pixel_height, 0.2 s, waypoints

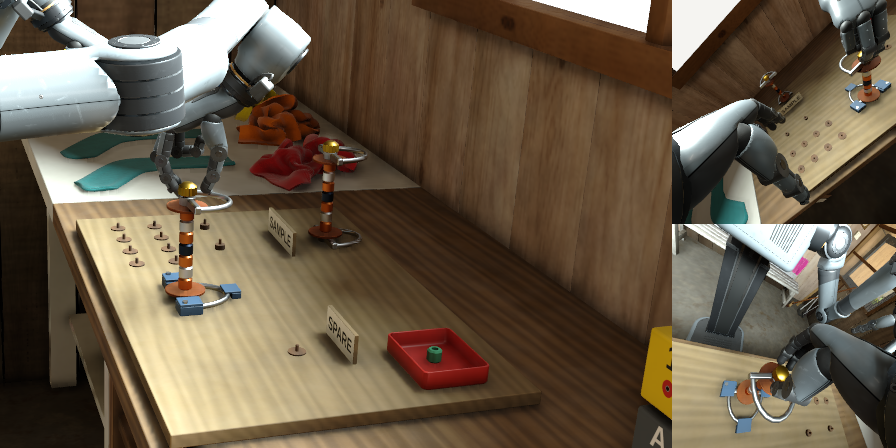R -169 437 1454, -1 100 1, -100 -1 9, 28, tips 17 25 123, 26 69 125, 6 69 124, -13 41 67. L -340 390 1656, -1 100 0, -97 -1 -23, 96, tips 17 13 122, 29 -106 123, 6 -107 125, -18 -107 121. Base. Camera 630, 2 32 95, 100 -7 0

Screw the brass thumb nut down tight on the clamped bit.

R189181192499466498501t500500500i500500500m500500500r500500500 L092105240500500500500
